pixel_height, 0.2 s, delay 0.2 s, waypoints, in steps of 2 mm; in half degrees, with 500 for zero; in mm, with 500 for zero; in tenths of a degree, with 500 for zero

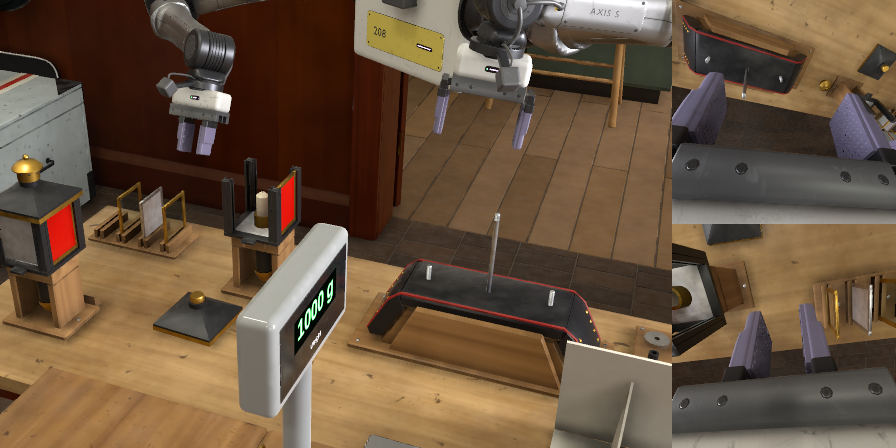R -244 642 1454, -15 90 -40, -94 0 35, 28. L 198 439 1070, -12 99 -8, -98 -11 19, 94. Base. Camera 1681, 1 48 88, 100 -2 0

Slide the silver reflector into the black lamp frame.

R152177473499500501500 L478128621500500500500 B500500500
